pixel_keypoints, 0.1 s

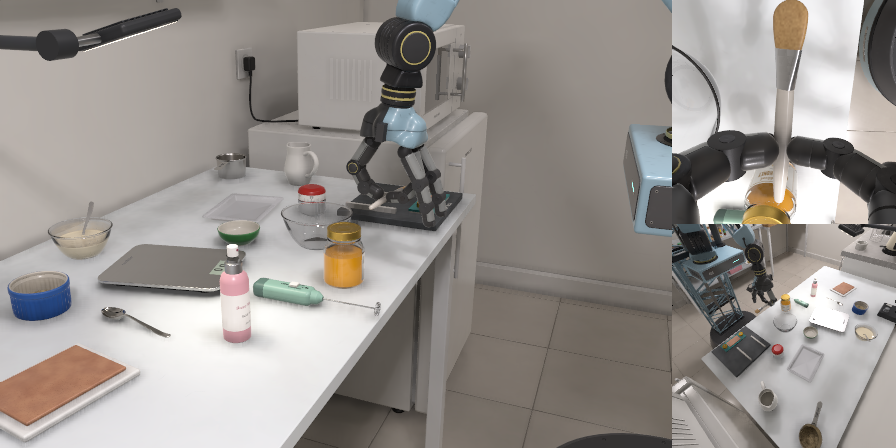R 89 -45 1233, -9 92 37, 89 25 -39, 5, tips 0 -16 159, 30 98 175, 0 12 160, -30 98 175. Camera 492, 0 -94 -34

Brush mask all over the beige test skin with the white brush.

R548330488530424489540429489t500506496i500496502m500491496r500499501
